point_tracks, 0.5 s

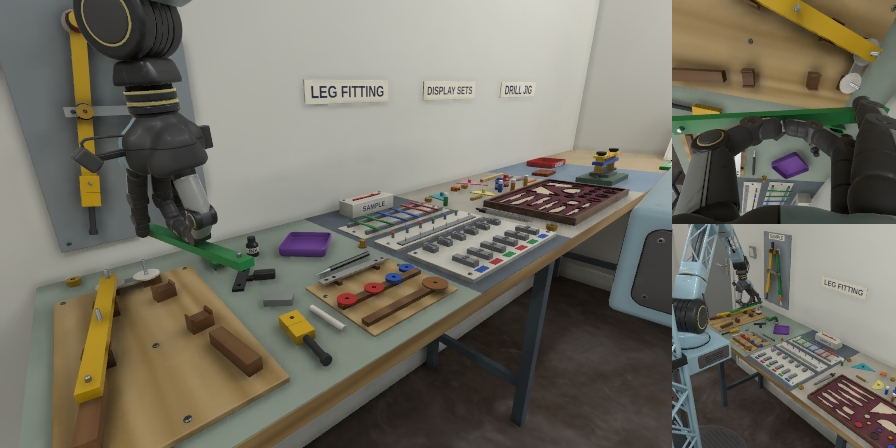R -219 19 513, 5 90 43, -74 -26 63, 0, tips 0 -14 157, 30 98 176, 0 9 160, -30 96 176. Camera 297, -4 -95 -33
0: (166.5, 155.7, 0.462)
1: (190.4, 237.5, 0.507)
2: (184.0, 233.7, 0.519)
3: (0.000, -0.014, 0.157)
4: (0.030, 0.098, 0.176)
5: (0.000, 0.009, 0.160)
6: (-0.030, 0.096, 0.176)

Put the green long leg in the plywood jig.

0: (147.7, 169.2, 0.445)
1: (173.2, 252.6, 0.490)
2: (167.6, 248.1, 0.503)
3: (0.000, -0.010, 0.155)
5: (0.000, 0.001, 0.154)
6: (-0.030, 0.095, 0.176)
